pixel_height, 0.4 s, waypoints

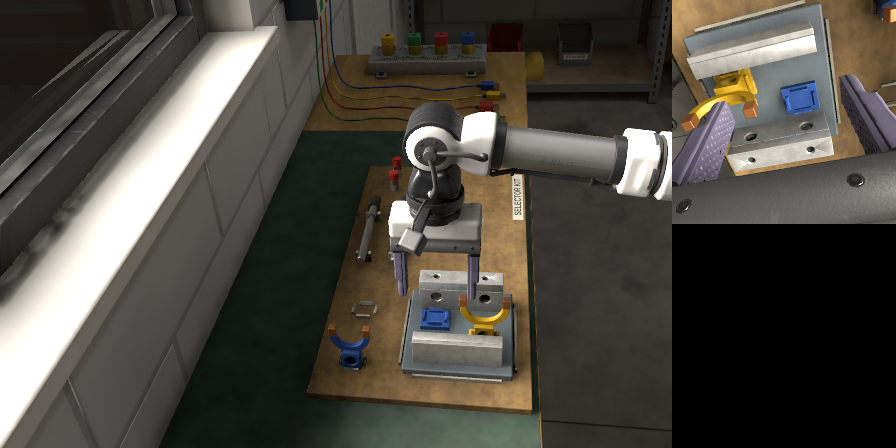R 73 646 767, 0 100 0, -98 0 19, 78. Camera 782, -5 57 82, 100 9 0

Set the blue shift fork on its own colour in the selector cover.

R345309113500499500500
